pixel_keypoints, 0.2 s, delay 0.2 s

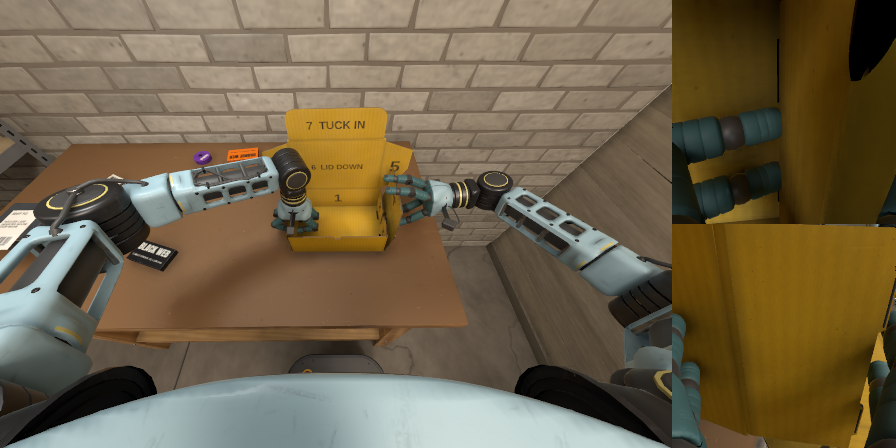R 133 -50 544, -98 11 18, -21 -56 -80, 112, tips 18 -69 131, 19 67 131, -19 67 131, -19 -68 131. L -110 14 642, -8 57 82, -100 -5 -6, 3, tips 19 13 106, 19 -7 105, -19 -7 105, -19 13 106. Base. Head 0 55. Camera 1401, 0 -57 -82

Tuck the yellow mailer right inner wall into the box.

R606455488553488489552435486t500502500i500500500m500500500r500500499 L458466503459506503464506502t500491492i500508495m500509495r500488490 E499500
